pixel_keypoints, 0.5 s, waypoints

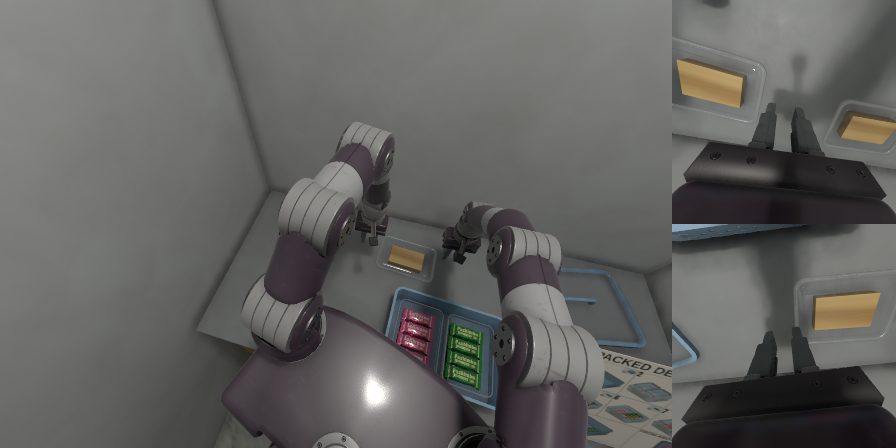R 372 102 902, 1 56 83, -97 -19 14, 24. L 111 49 938, 1 55 83, -97 -20 14, 24. Base. Camera 937, 0 -56 -83

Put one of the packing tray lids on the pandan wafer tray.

R626516500 L535490499525518499538522499 B514549442
